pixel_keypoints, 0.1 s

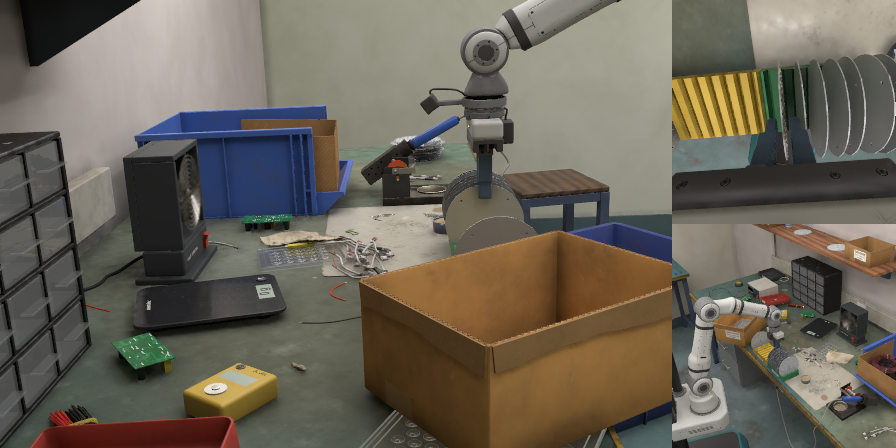R 243 -56 1308, 5 96 28, 7 -28 96, 14. Camera 1201, -5 -96 -27

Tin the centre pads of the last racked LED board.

R646339500647451500645444500
